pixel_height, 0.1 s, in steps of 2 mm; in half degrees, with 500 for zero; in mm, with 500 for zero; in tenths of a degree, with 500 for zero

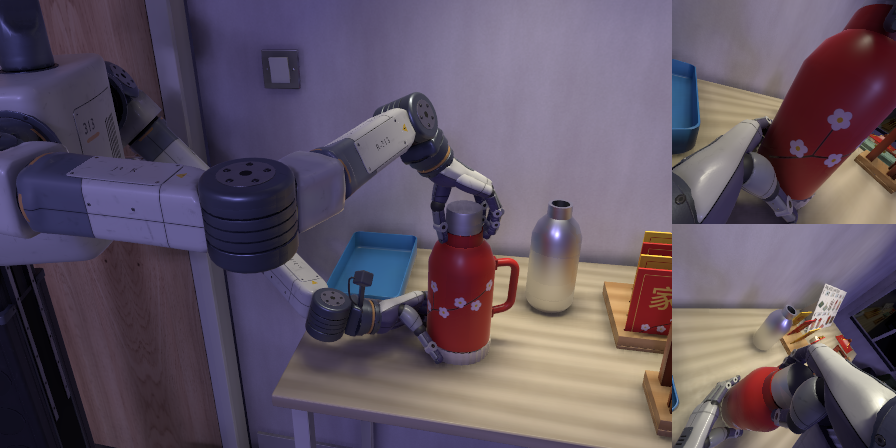R 183 422 850, 1 100 -1, 95 0 31, 55, tips 8 13 124, 23 82 126, 6 85 125, -13 78 122, -28 78 110. L 176 619 845, 83 40 -39, -47 11 -87, 96, tips 0 9 121, 21 -120 115, 3 -111 124, -14 -106 120, -28 -116 93. Base. Camera 1430, -2 43 90, 100 5 0

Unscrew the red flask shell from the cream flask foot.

R459230503500453501485t507545486i498471494m500482497r501492498l500500500 L451330406500500500499t501462505i500500500m501526502r501521502l500499498
